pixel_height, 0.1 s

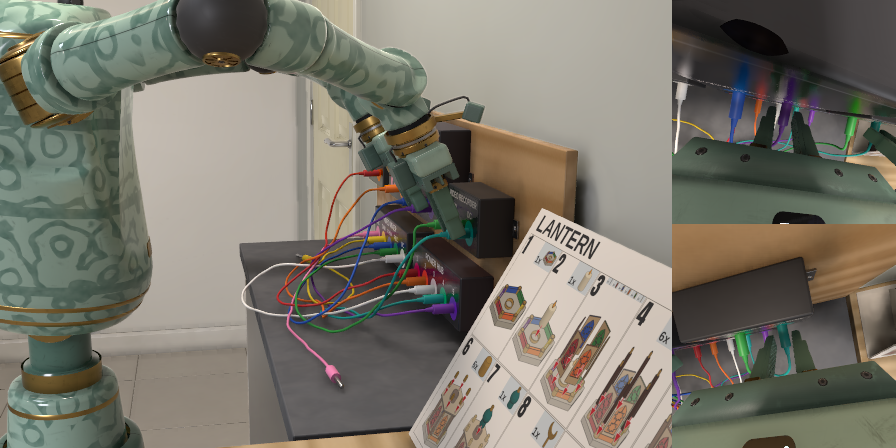R 155 244 1095, 41 91 7, 18 0 -98, 23. L 125 247 1275, 45 88 -13, 16 -23 -96, 23. Base. Camera 442, 0 21 98, 100 0 0

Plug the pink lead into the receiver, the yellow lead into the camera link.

R450223200 L414199199500500500505
